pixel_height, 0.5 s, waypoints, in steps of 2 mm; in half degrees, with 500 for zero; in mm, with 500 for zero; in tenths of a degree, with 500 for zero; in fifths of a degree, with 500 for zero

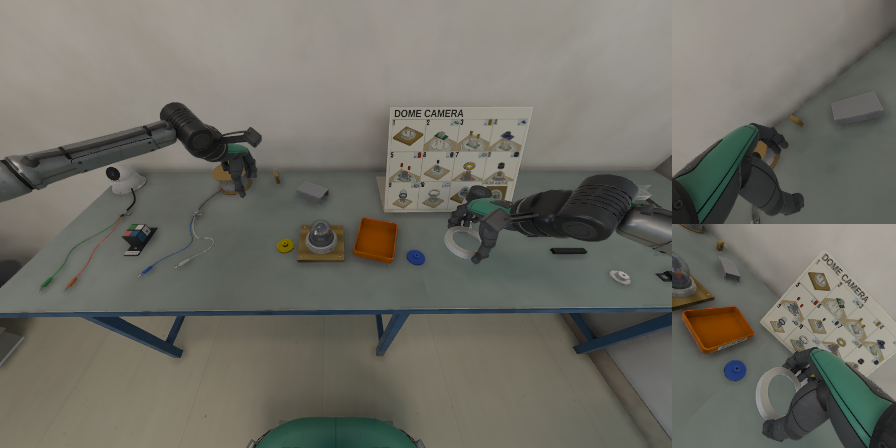R 277 378 298, 0 100 1, -15 -1 99, 76, tips 15 2 124, 21 93 125, 4 94 125, -13 89 122, -28 90 109. L -238 365 485, 0 100 0, -1 0 -100, 67, tips 15 -6 125, 24 -88 126, 6 -88 125, -10 -40 66, -21 -39 60. Base. Head 0 32. Camera 1176, 0 74 68, 100 0 0

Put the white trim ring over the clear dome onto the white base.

R410228406500500500486t500508501i500496501m500497500r500499500l501500500 L246181405499499500501t500501500i500500500m500499500r500500499l501500499 B500499500
